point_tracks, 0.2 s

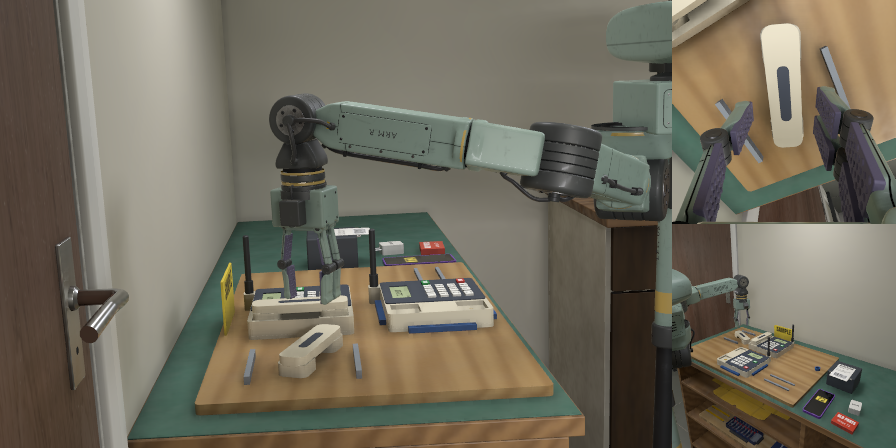R -38 93 1248, 6 98 19, 90 3 -44, 53. Base. Camera 436, -5 -98 -18
0: (303.8, 205.4, 1.226)
1: (287.1, 284.8, 1.264)
2: (331.3, 288.1, 1.233)
base: (0.000, 0.000, 0.000)

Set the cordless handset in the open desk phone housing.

0: (303.5, 231.4, 1.227)
1: (285.7, 310.5, 1.263)
2: (331.4, 313.5, 1.235)
